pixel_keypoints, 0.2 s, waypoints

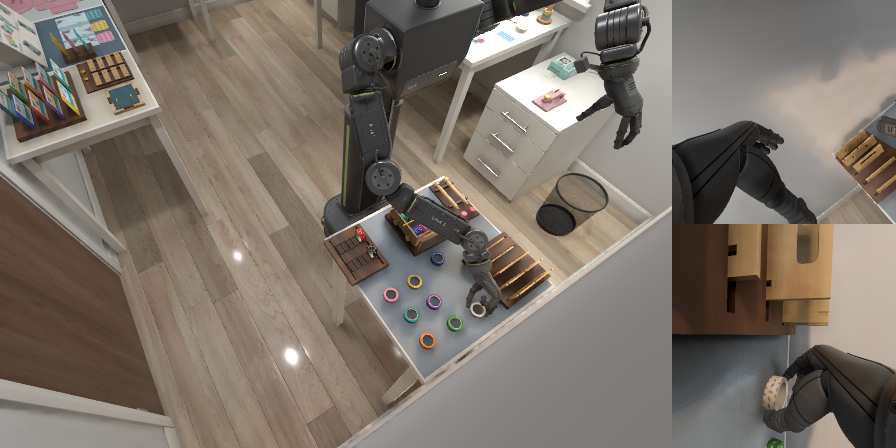R 399 238 1007, -33 89 31, 87 41 -26, 24, tips 12 14 105, 13 65 106, 5 37 62, -8 34 55, -18 32 50. L 581 -206 790, -1 54 84, -53 -72 45, 81, tips 13 10 103, 18 -89 104, 3 -90 105, -11 -90 102, -24 -88 86. Base. Camera 986, 1 -54 -84

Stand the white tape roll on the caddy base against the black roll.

R659571501635621499645628503t502510498i502488497m500500498r500500498l500500499 L800289500742339500781380500 B500500500
